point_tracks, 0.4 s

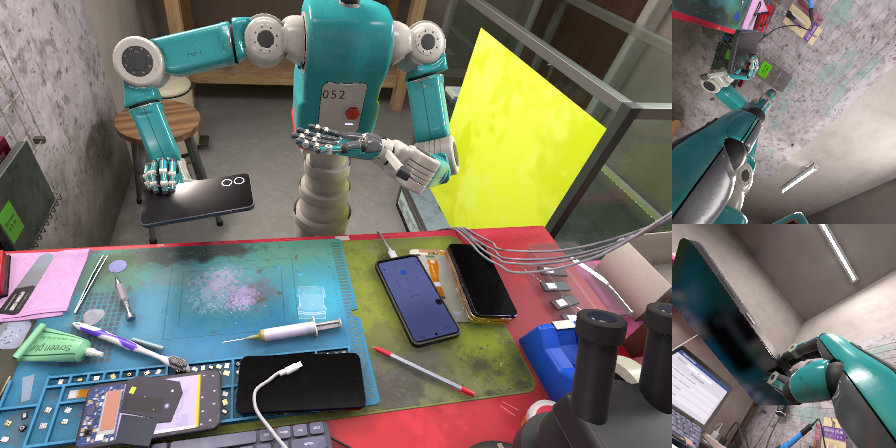R -257 -50 618, 26 69 -68, 9 -71 -69, 3, tips 11 22 82, 14 36 83, 4 35 82, -9 34 80, -17 34 72. L -1 -154 561, -38 -68 -63, 92 -28 -26, 20, tips 37 -68 49, 18 -95 64, 3 -101 67, -12 -95 64, -26 -81 57. Camera 1273, 10 -73 -68
0: (170.2, 146.8, 0.699)
1: (170.3, 196.0, 0.626)
2: (167.4, 184.5, 0.610)
3: (0.011, 0.022, 0.082)
4: (0.014, 0.036, 0.083)
5: (0.004, 0.035, 0.082)
6: (-0.009, 0.034, 0.080)
7: (-0.017, 0.034, 0.072)
10: (363.2, 177.5, 0.637)
11: (347.2, 108.4, 0.556)
12: (321.2, 118.3, 0.567)
13: (0.037, -0.068, 0.049)
14: (0.018, -0.095, 0.064)
15: (0.003, -0.101, 0.067)
16: (-0.012, -0.095, 0.064)
17: (-0.026, -0.081, 0.057)

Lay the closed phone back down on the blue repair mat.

0: (193.7, 165.4, 0.743)
1: (176.1, 212.9, 0.663)
2: (173.8, 203.8, 0.649)
3: (0.014, 0.054, 0.062)
4: (0.012, 0.019, 0.074)
5: (0.004, 0.028, 0.078)
6: (-0.008, 0.029, 0.077)
7: (-0.016, 0.031, 0.071)
10: (363.2, 177.6, 0.637)
11: (347.2, 108.5, 0.556)
12: (321.2, 118.4, 0.567)
13: (0.037, -0.069, 0.049)
14: (0.018, -0.094, 0.064)
16: (-0.011, -0.095, 0.064)
17: (-0.026, -0.081, 0.056)
